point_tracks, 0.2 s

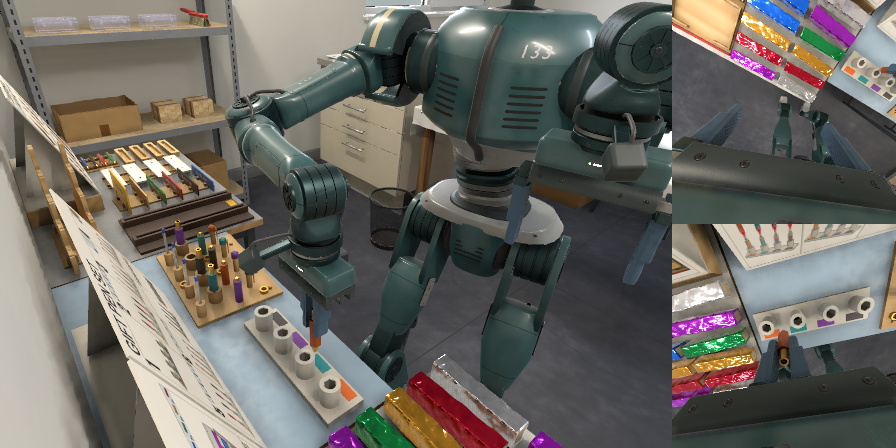R -30 141 611, -3 86 51, -62 -42 67, 15. L 254 28 465, -2 86 50, -80 -32 51, 110. Base. Camera 1355, 2 -86 -51
0: (314.3, 252.4, 0.549)
1: (321.4, 328.6, 0.599)
2: (307.1, 314.5, 0.622)
10: (605.8, 143.4, 0.405)
11: (508.0, 229.4, 0.498)
12: (637.3, 271.0, 0.432)
base: (0.000, 0.000, 0.000)

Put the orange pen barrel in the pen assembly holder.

0: (328.3, 269.5, 0.537)
1: (331.1, 342.9, 0.591)
2: (322.3, 334.2, 0.605)
